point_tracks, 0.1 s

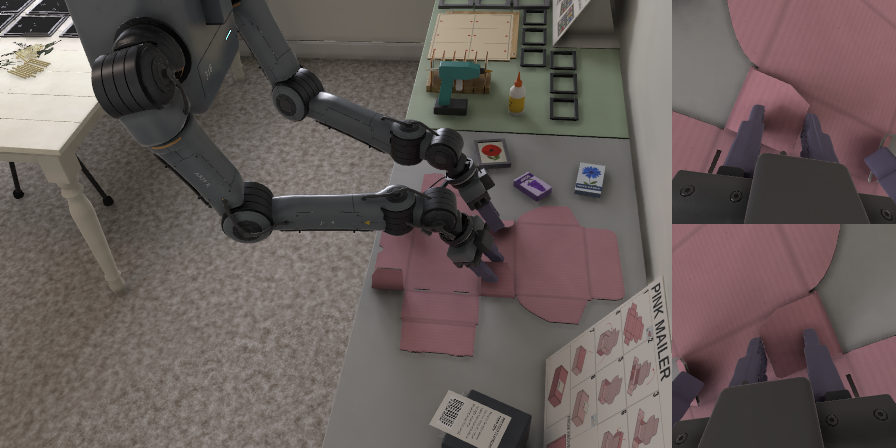R 324 89 1445, 62 56 55, -36 83 -44, 38. L 350 -10 1546, 59 71 39, 2 47 -88, 38. Base. Camera 1131, -10 -72 -68
0: (461.4, 234.3, 1.379)
1: (495.3, 254.2, 1.458)
2: (488.0, 278.2, 1.432)
10: (465.1, 178.9, 1.498)
11: (495.8, 224.8, 1.520)
12: (490.1, 212.6, 1.571)
base: (0.000, 0.000, 0.000)

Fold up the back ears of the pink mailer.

0: (460.8, 239.9, 1.388)
1: (494.7, 258.1, 1.468)
2: (487.5, 282.3, 1.444)
10: (465.3, 183.3, 1.508)
11: (495.7, 229.3, 1.527)
12: (489.9, 217.6, 1.579)
